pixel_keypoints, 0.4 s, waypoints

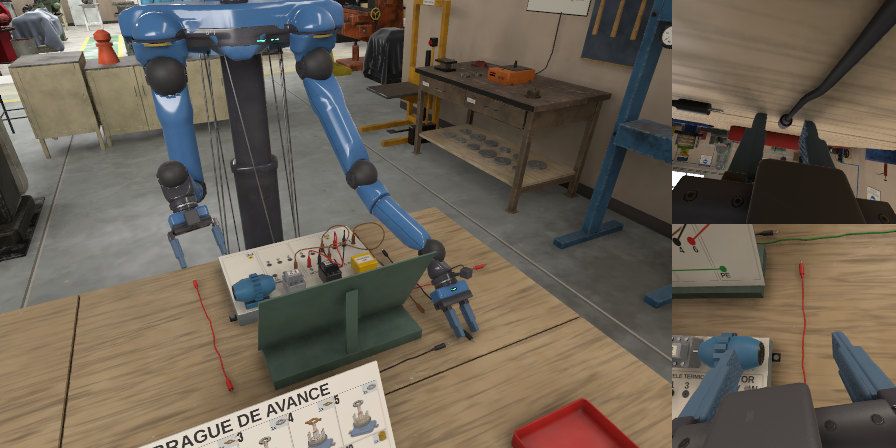R -337 82 1090, 36 93 -4, -83 30 -47, 94. L 343 279 1128, 34 89 -30, 91 -23 35, 36. Base. Camera 846, -2 -86 -51

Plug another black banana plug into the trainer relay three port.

R351481500389536500345558500 L609593500632654495625658506 B500500500
